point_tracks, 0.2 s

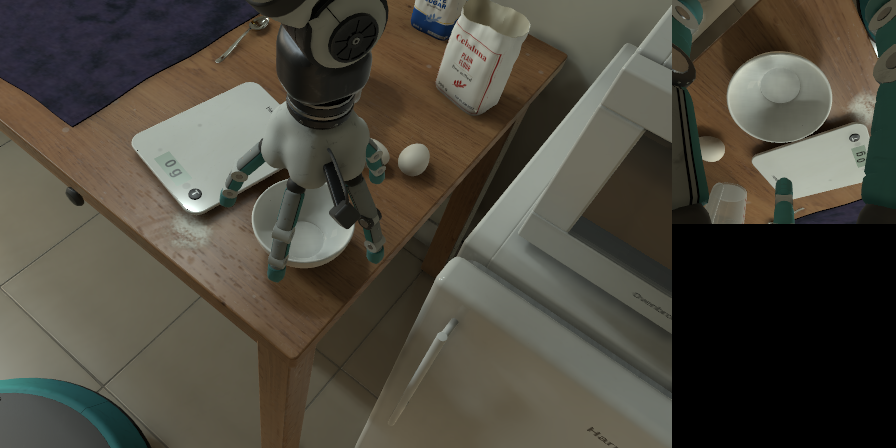R -28 -21 649, -9 56 82, -77 -56 30, 158, tips 0 -90 147, 85 -28 147, 53 73 147, -53 73 147, -85 -28 147. Camera 664, 9 -56 -82
0: (316.7, 128.1, 0.551)
1: (373.6, 250.2, 0.623)
2: (250.3, 160.6, 0.676)
3: (0.000, -0.090, 0.147)
4: (0.085, -0.028, 0.147)
5: (0.053, 0.073, 0.147)
6: (-0.053, 0.073, 0.147)
7: (-0.085, -0.028, 0.147)

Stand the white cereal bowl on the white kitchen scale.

0: (315.9, 126.7, 0.560)
1: (371.3, 246.6, 0.633)
2: (251.2, 159.5, 0.685)
3: (0.000, -0.085, 0.147)
4: (0.081, -0.026, 0.147)
5: (0.050, 0.069, 0.147)
6: (-0.050, 0.069, 0.147)
7: (-0.081, -0.026, 0.147)
